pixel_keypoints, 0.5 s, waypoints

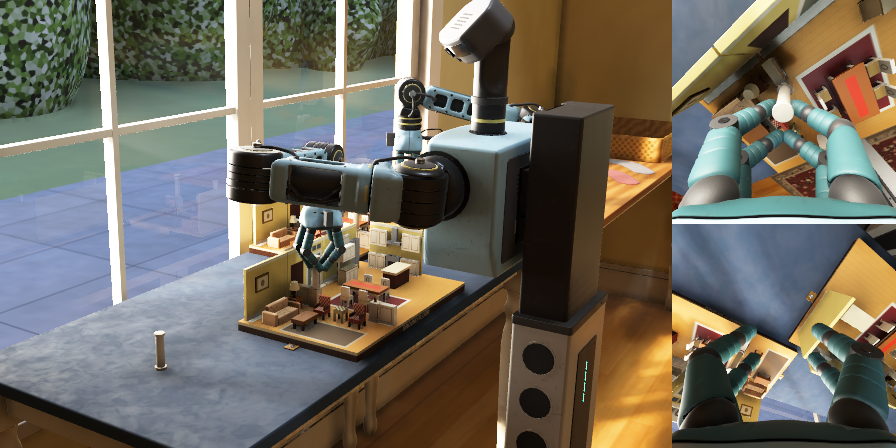R 170 -97 2126, -2 96 27, -4 26 -96, 57, tips 19 -36 131, 19 37 131, -19 36 131, -19 -36 131. L -35 83 1823, -4 97 26, 92 -6 38, 9, tips 18 12 131, 19 -14 131, -19 -6 128, -19 6 128. Base. Camera 671, 1 -96 -27

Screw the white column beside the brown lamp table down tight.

R571365500569433502570445498t500500500i500500500m500500500r500500500 L472473501474558496469555510t500490496i500517492m500508496r500493496 B500500500
